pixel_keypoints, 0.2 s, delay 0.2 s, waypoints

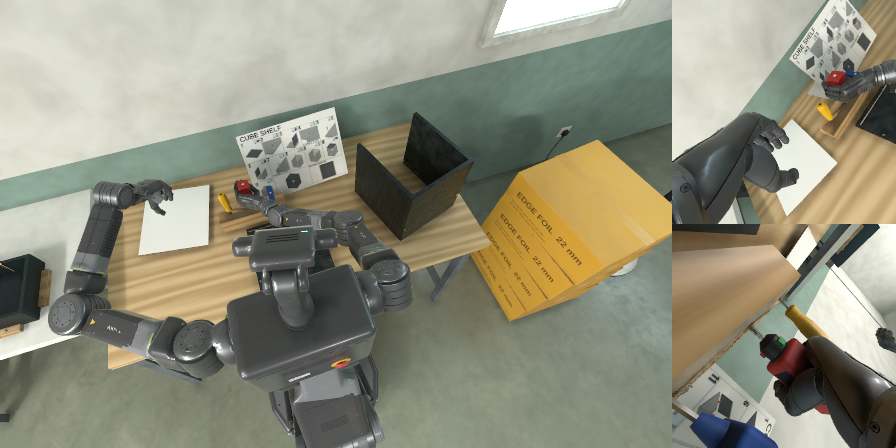R -360 -153 1393, -30 -83 48, -95 32 -5, 0, tips 18 36 119, 19 55 122, 5 45 119, -12 49 119, -29 62 109. L -551 -63 1142, 2 52 86, -10 85 -51, 40, tips 15 -19 125, 21 -74 125, 4 -74 125, -12 -75 121, -27 -77 109. Base. Camera 2033, -2 -51 -86

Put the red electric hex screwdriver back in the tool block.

R414477500418437501399445499t497468504i502531503m499530506r500529502l502524499 L312436500328479502333460498t500500500i500500500m499500500r500500500l500500500 B500500501
